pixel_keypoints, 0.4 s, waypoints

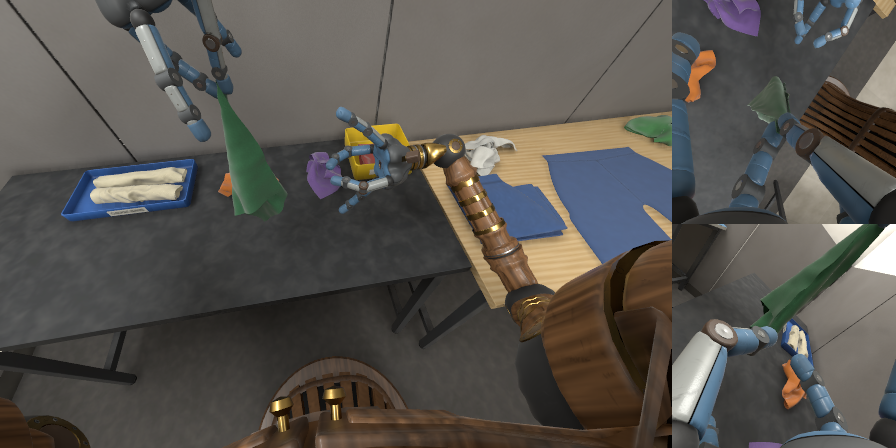R -1 -120 606, -97 21 -11, -24 -79 57, 28, tips 0 -24 179, 146 0 157, 0 24 179, -146 0 157. L -186 -225 415, 33 50 80, 94 -19 -27, 0, tips 0 4 181, 115 0 177, 2 -11 183, -115 0 177. Base. Head -10 54. Camera 648, 0 -58 -81

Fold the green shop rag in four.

R525414511479437512476425495t500509495i494500506m500487494r506500505 L317155503t500482490i500500500m499526484r500500500 B500500500
